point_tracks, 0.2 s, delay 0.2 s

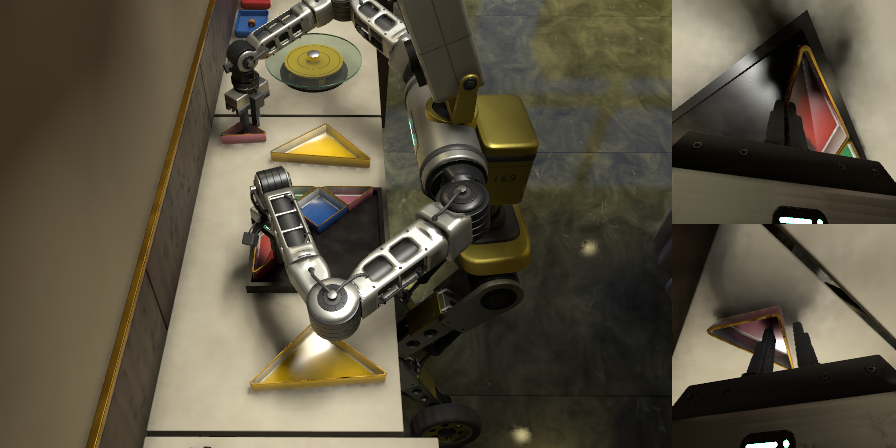R -223 -260 1675, 0 68 74, 64 -56 52, 24. L -119 66 1358, 0 68 74, -71 -52 48, 2. Base. Camera 1085, 0 -68 -74
0: (245.4, 86.0, 1.586)
1: (244.1, 128.1, 1.663)
2: (256.1, 120.0, 1.686)
10: (275.2, 215.7, 1.270)
11: (275.6, 251.3, 1.364)
12: (282.6, 257.0, 1.353)
base: (0.000, 0.000, 0.000)

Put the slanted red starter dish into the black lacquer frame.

0: (245.5, 86.3, 1.587)
1: (247.4, 126.2, 1.670)
2: (252.9, 122.5, 1.681)
10: (275.4, 216.0, 1.272)
11: (272.3, 249.0, 1.370)
12: (286.1, 260.4, 1.349)
